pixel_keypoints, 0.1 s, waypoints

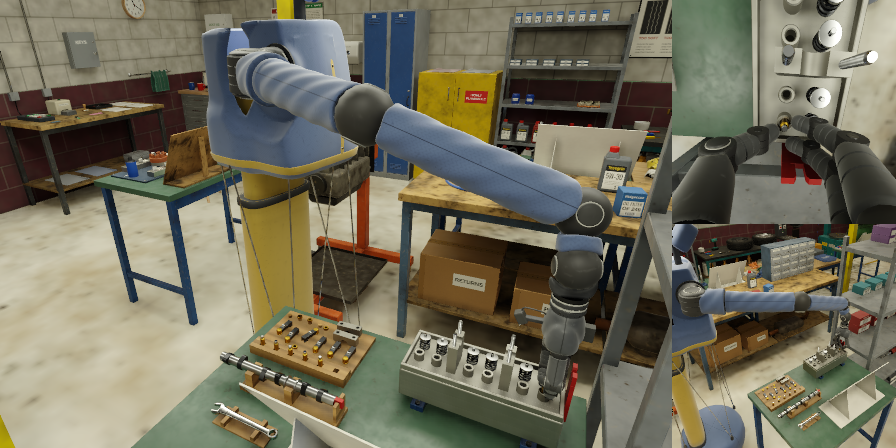R 425 315 850, 4 91 41, 47 -38 80, 11, tips 0 -17 177, 15 19 178, -15 13 176. Camera 763, -2 -91 -41

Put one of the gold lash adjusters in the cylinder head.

R724663500712746497713727503t500499500i500498500m500504501
